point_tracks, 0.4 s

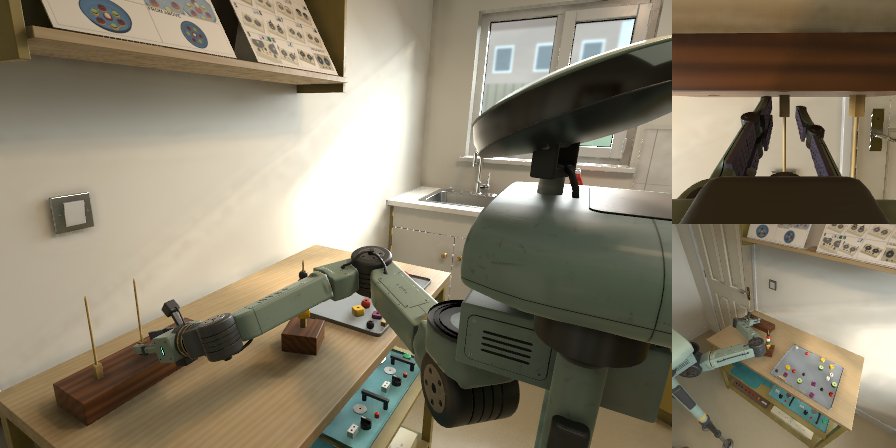R -410 265 878, -80 23 56, -52 21 -83, 30. Base. Camera 574, 1 -96 -27
0: (179.9, 340.1, 0.811)
1: (158.3, 338.5, 0.899)
2: (137.5, 349.1, 0.857)
base: (0.000, 0.000, 0.000)

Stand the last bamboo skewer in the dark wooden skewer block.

0: (205.0, 330.3, 0.767)
1: (188.6, 332.5, 0.865)
2: (166.6, 342.1, 0.827)
